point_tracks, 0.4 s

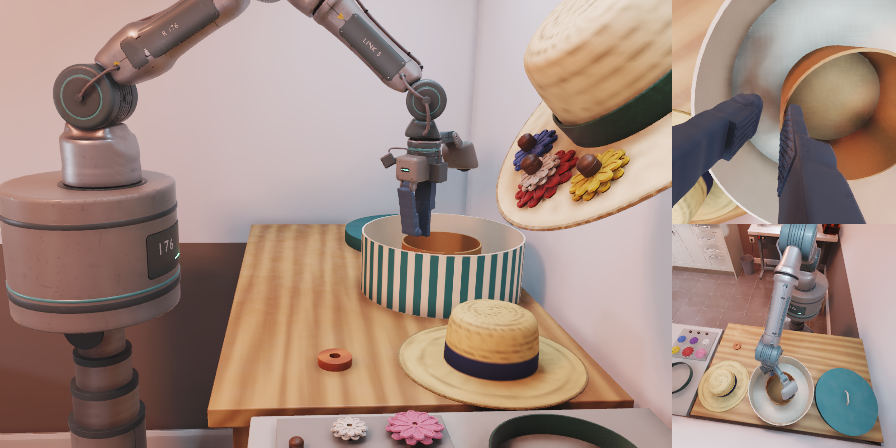R 164 11 1264, -1 97 25, 65 -18 73, 20. Base. Camera 467, 1 -97 -25
0: (422.2, 167.4, 1.234)
1: (413.6, 230.7, 1.249)
2: (425.2, 226.9, 1.279)
base: (0.000, 0.000, 0.000)

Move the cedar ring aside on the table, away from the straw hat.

0: (402.5, 157.4, 1.146)
1: (391.4, 226.9, 1.152)
2: (408.4, 220.3, 1.200)
